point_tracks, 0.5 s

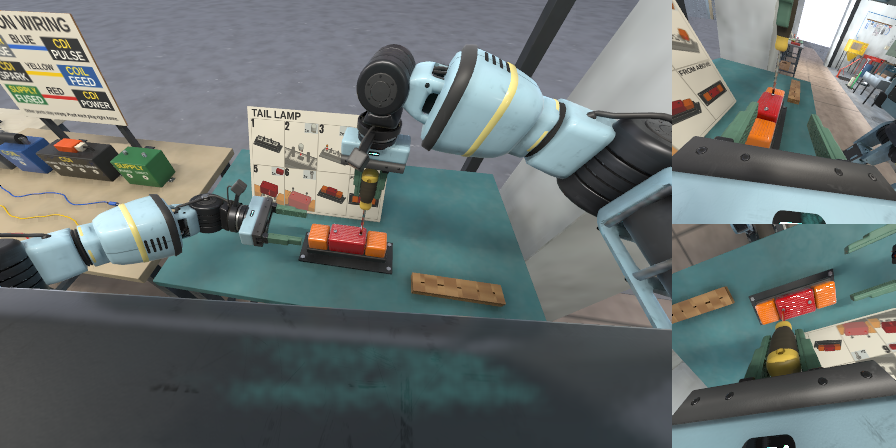R 66 -69 494, -2 61 79, -98 -19 12, 32. L -86 6 565, 99 15 8, -7 79 -61, 70. Base. Head 4 52. Camera 596, 0 -62 -79
0: (375.9, 137.2, 0.399)
1: (379.5, 191.6, 0.491)
2: (354.6, 187.4, 0.497)
10: (246.5, 218.0, 0.555)
11: (295.1, 241.6, 0.538)
12: (301.3, 211.2, 0.593)
base: (0.000, 0.000, 0.000)
head: (0.063, 0.907)

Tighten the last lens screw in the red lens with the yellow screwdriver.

0: (376.5, 139.8, 0.400)
1: (371.0, 198.6, 0.483)
2: (364.8, 184.0, 0.508)
10: (246.6, 218.0, 0.555)
11: (295.2, 241.5, 0.538)
12: (301.3, 211.2, 0.593)
